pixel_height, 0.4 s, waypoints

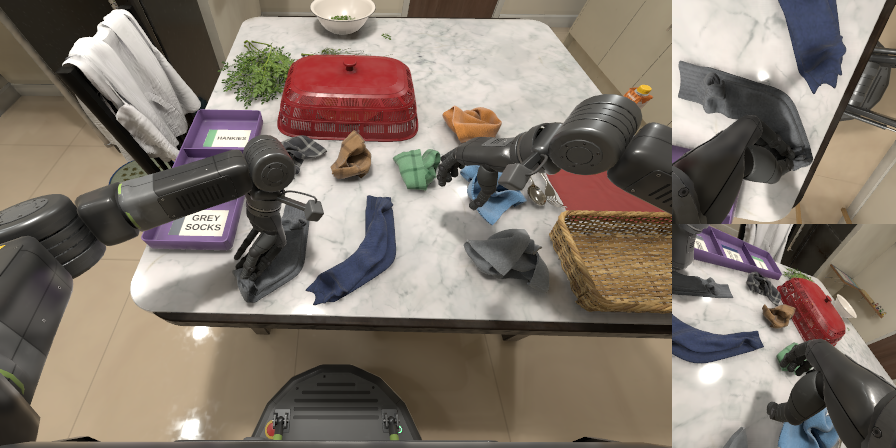R 231 430 356, 0 100 0, -57 0 82, 57, tips 15 11 124, 21 82 125, 4 83 125, -13 83 122, -27 85 109. L -166 523 231, -52 48 -70, -29 -87 -39, 0, tips 14 -39 125, 23 -51 126, 3 -50 126, -12 -47 121, -28 -49 110. Base. Head 0 52. Camera 562, 0 84 55, 100 0 0

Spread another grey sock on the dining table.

R458190132500500500499t500500500i500500500m500500500r500500500l500500500 L250271035522505482500t504466483i496519491m502510494r500500500l500500500 B500500500 E499499
